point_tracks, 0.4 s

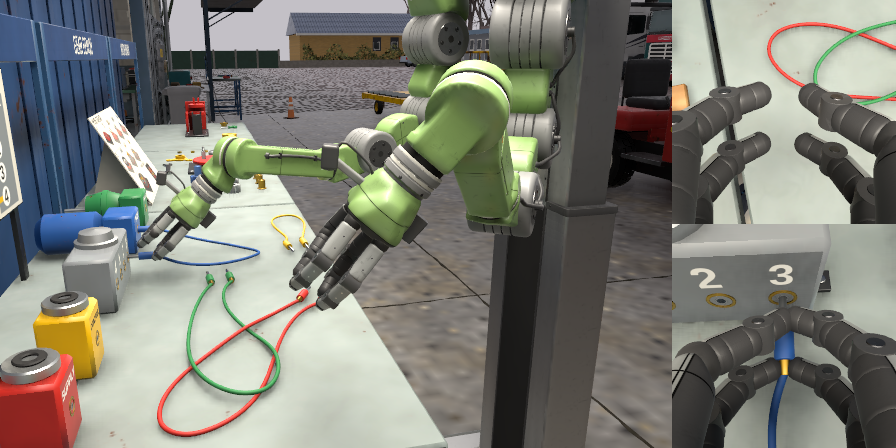R -372 48 1149, -70 71 7, -19 -28 94, 0, tips 18 -1 145, 18 8 147, -18 9 145, -18 -9 145. L -24 66 641, -64 73 23, 3 -28 96, 16, tips 18 16 147, 18 -16 147, -18 -16 146, -18 16 147. Base. Camera 427, -1 -96 -28
0: (190.5, 204.1, 1.141)
1: (149.1, 248.4, 1.140)
2: (150.2, 245.2, 1.159)
3: (0.018, -0.001, 0.145)
4: (0.018, 0.008, 0.147)
5: (-0.018, 0.009, 0.145)
6: (-0.018, -0.009, 0.145)
10: (384.0, 202.6, 0.613)
11: (314.5, 276.3, 0.658)
12: (312.5, 288.6, 0.623)
13: (0.018, 0.016, 0.147)
14: (0.018, -0.016, 0.147)
15: (-0.018, -0.016, 0.146)
16: (-0.018, 0.016, 0.147)
base: (0.000, 0.000, 0.000)

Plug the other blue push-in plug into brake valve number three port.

0: (193.9, 210.1, 1.146)
1: (146.0, 248.0, 1.139)
2: (147.2, 244.8, 1.157)
3: (0.018, 0.041, 0.108)
4: (0.018, -0.048, 0.086)
5: (-0.018, -0.043, 0.092)
6: (-0.018, 0.043, 0.092)
10: (383.8, 202.6, 0.613)
11: (314.5, 276.3, 0.658)
12: (312.3, 288.8, 0.623)
15: (-0.018, -0.017, 0.147)
